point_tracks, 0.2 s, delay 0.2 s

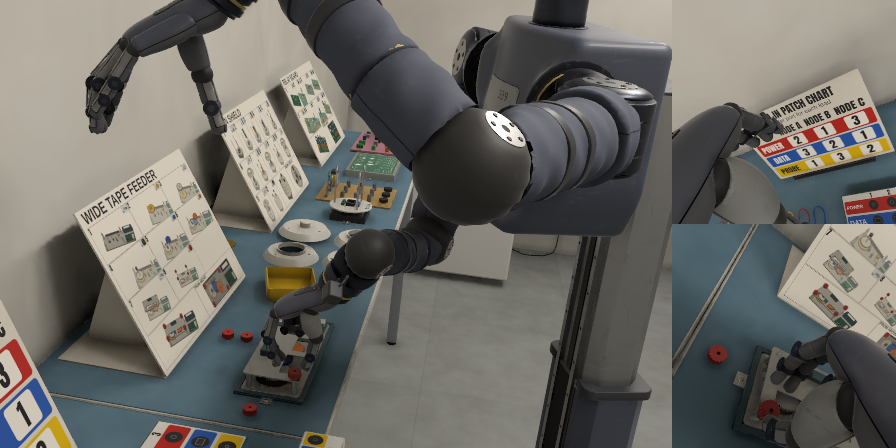R -69 211 1226, -8 94 34, -94 -18 30, 29, tips 15 25 125, 24 69 126, 7 69 125, -10 40 66, -21 39 60. L -182 -107 815, -7 93 35, 99 3 12, 96, tips 15 12 123, 21 -106 124, 4 -106 125, -13 -107 122, -28 -104 102. Base. Camera 699, 7 -93 -35
0: (295.7, 288.1, 1.186)
1: (305.5, 361.6, 1.219)
2: (277.0, 354.3, 1.233)
3: (0.015, 0.025, 0.125)
4: (0.024, 0.069, 0.126)
5: (0.007, 0.069, 0.125)
6: (-0.010, 0.040, 0.066)
7: (-0.021, 0.039, 0.060)
10: (159.1, 0.2, 0.773)
11: (216.3, 122.2, 0.822)
12: (102.4, 117.0, 0.808)
13: (0.015, 0.012, 0.123)
14: (0.021, -0.106, 0.124)
15: (0.004, -0.106, 0.125)
16: (-0.013, -0.107, 0.122)
17: (-0.028, -0.104, 0.102)
base: (0.000, 0.000, 0.000)

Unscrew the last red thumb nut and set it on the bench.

0: (298.7, 296.6, 1.191)
1: (306.3, 371.2, 1.219)
2: (283.4, 359.7, 1.247)
6: (-0.010, 0.041, 0.066)
10: (159.5, 0.4, 0.773)
11: (216.4, 122.6, 0.822)
12: (102.5, 117.1, 0.807)
